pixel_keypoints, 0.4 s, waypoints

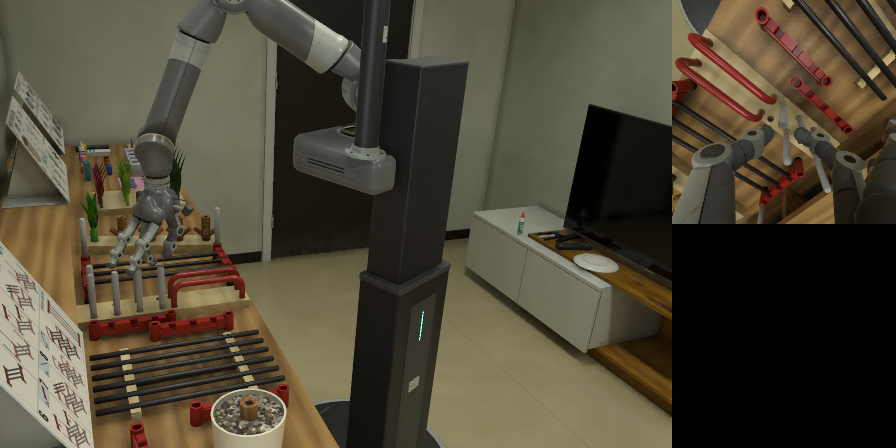R -438 75 1575, -7 93 36, -49 29 -82, 27, tips 0 -26 175, 30 124 157, 0 24 178, -30 124 157. Base. Camera 846, 6 -93 -36

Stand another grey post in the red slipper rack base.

R323497509333558511317569507t500499500i500500500m500500500r500500500 B500500500
